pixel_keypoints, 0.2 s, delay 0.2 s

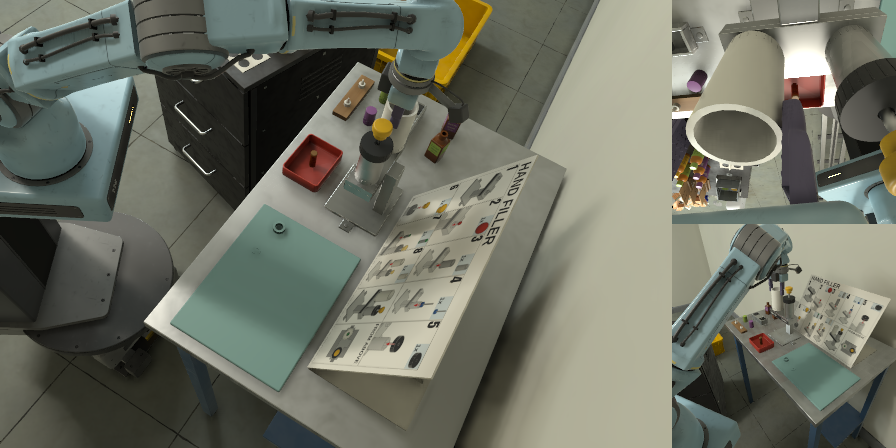R 101 -177 879, -14 49 86, -39 77 -50, 67. Base. Camera 1689, 14 -49 -86

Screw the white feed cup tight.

R577261502565323495550358509 B500500500
